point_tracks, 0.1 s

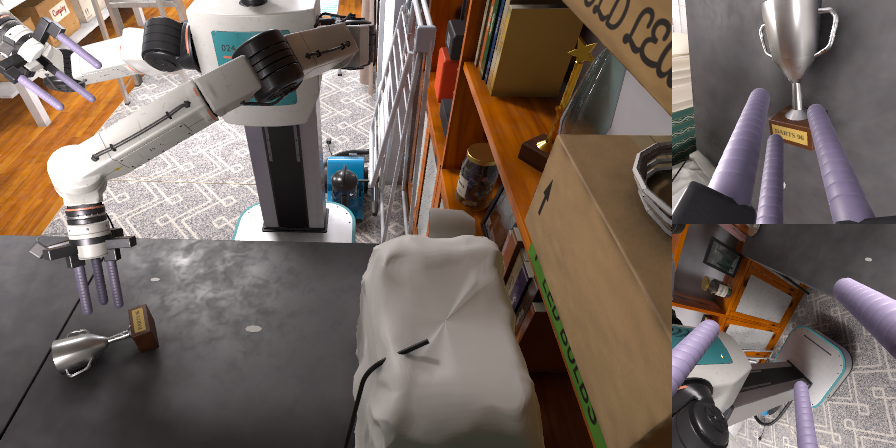R -540 -287 933, 77 60 22, -37 69 -62, 116. L -438 149 826, 8 98 18, -46 -12 88, 43. Camera 1526, -2 -72 -70
0: (29.1, 49.1, 0.907)
1: (103.2, 72.7, 0.975)
2: (56.6, 104.8, 0.891)
10: (90.5, 240.3, 0.805)
11: (102.3, 297.9, 0.854)
12: (102.1, 307.2, 0.799)

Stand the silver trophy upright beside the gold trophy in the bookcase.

0: (31.0, 53.3, 0.913)
1: (104.5, 76.6, 0.982)
2: (58.3, 108.8, 0.897)
10: (92.4, 243.6, 0.811)
11: (103.9, 300.6, 0.860)
12: (103.8, 310.0, 0.805)
